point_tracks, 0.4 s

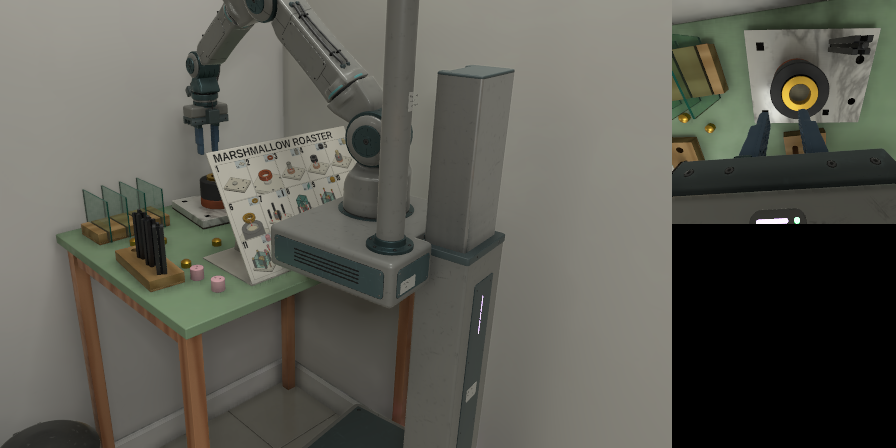R -349 -205 1654, -2 93 37, 74 -23 63, 33. Base. Camera 617, 2 -93 -37
0: (204.4, 103.7, 1.610)
1: (198.4, 149.3, 1.638)
2: (215.3, 146.3, 1.671)
base: (0.000, 0.000, 0.000)

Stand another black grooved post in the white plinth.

0: (185.9, 107.9, 1.514)
1: (179.8, 156.5, 1.539)
2: (198.5, 152.7, 1.576)
